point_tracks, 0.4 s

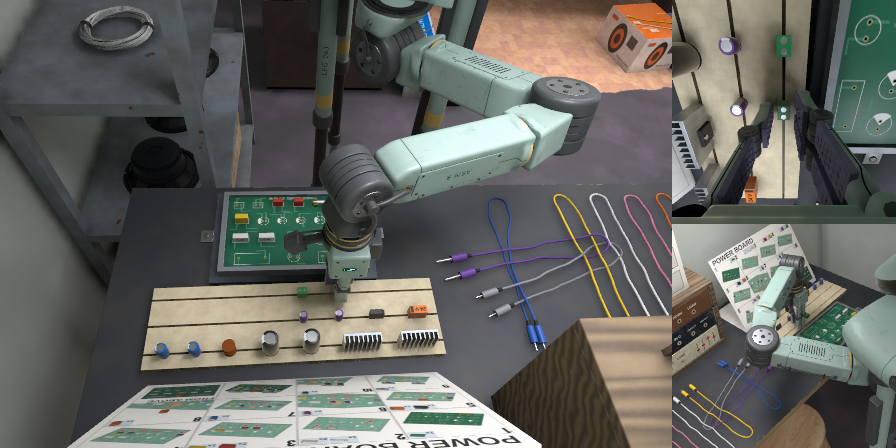R 7 97 742, -6 59 81, -8 -81 58, 21. Base. Camera 694, 6 -59 -81
0: (345.7, 242.2, 0.646)
1: (340.5, 295.8, 0.730)
2: (338.4, 272.9, 0.754)
base: (0.000, 0.000, 0.000)

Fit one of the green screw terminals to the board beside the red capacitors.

0: (345.8, 242.3, 0.646)
1: (340.0, 290.0, 0.737)
2: (338.9, 278.7, 0.749)
